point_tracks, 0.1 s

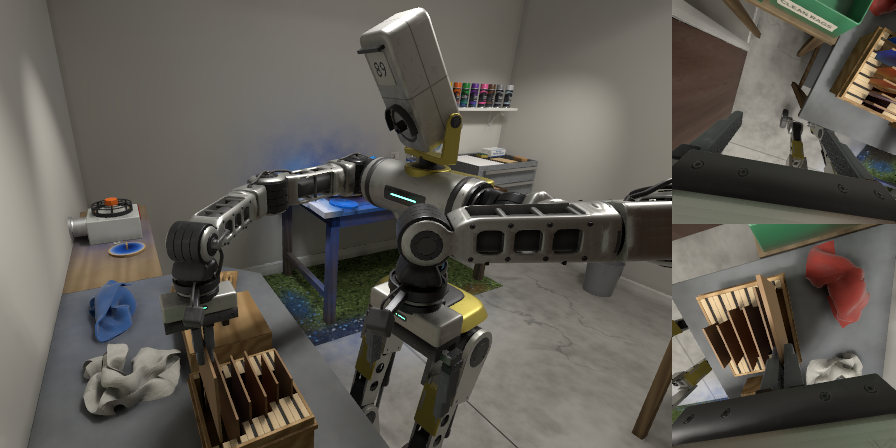R -223 222 642, -3 94 35, -88 14 -46, 4. L 93 207 511, -4 94 35, -62 -30 72, 110. Base. Camera 650, 4 -94 -35
0: (197.3, 292.4, 0.600)
1: (211.0, 351.9, 0.647)
2: (196.6, 356.1, 0.636)
10: (414.1, 299.5, 0.469)
11: (370.9, 350.2, 0.558)
12: (444.0, 407.5, 0.464)
base: (0.000, 0.000, 0.000)

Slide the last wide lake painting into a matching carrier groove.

0: (197.3, 294.9, 0.600)
1: (210.1, 354.5, 0.647)
2: (197.7, 358.1, 0.638)
10: (414.0, 299.3, 0.469)
11: (370.8, 350.0, 0.558)
12: (443.9, 407.3, 0.464)
